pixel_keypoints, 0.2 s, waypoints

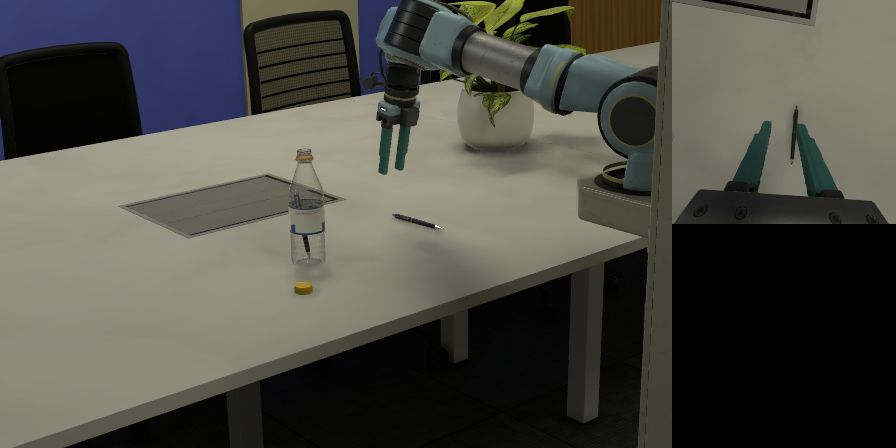R 112 -117 2249, -9 90 44, 76 -22 61, 34. Camera 689, -3 -95 -30

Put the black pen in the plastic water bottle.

R561350518550440512569431512
